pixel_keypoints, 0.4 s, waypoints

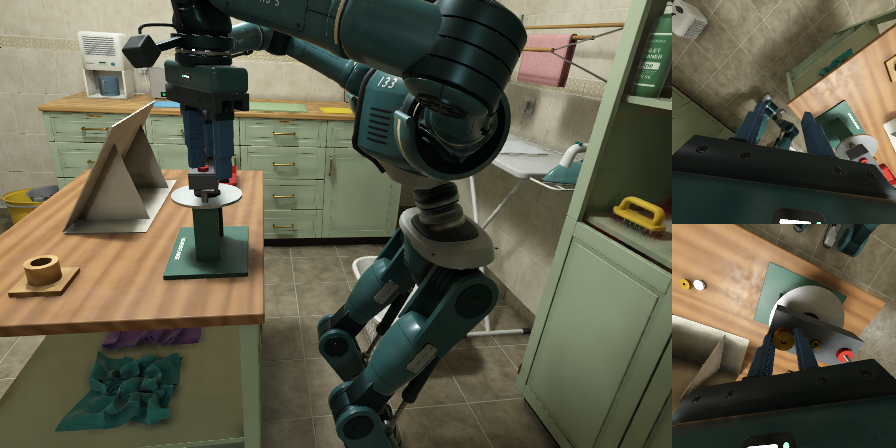R -289 -166 928, -5 92 39, 70 31 -64, 27. L -163 -78 537, -7 92 40, -73 -32 60, 52. Base. Camera 469, 6 -91 -40

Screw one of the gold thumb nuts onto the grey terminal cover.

R366304502375385506367391499 L368261500 B500500500
